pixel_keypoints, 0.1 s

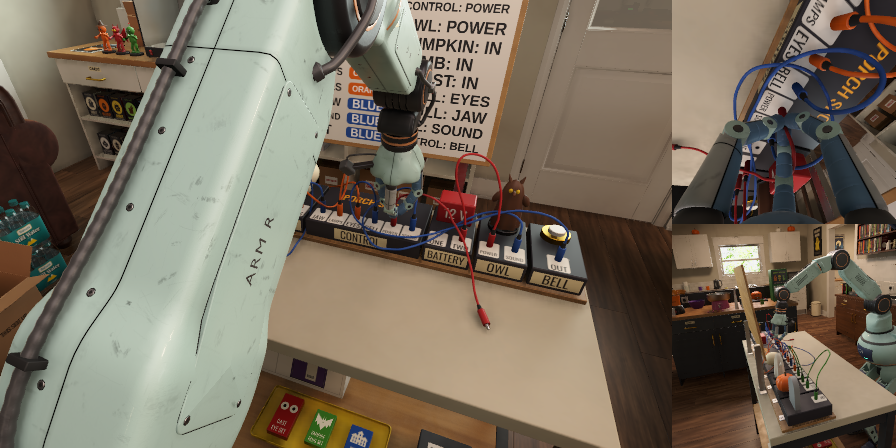R 114 -28 748, 6 71 70, 36 -67 65, 1, tips 0 -8 145, 8 4 147, -8 5 147. Base. Camera 491, 0 -83 -56

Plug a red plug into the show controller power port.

R559410510555490510556482505t500507496i486492492m513492493 B500500500
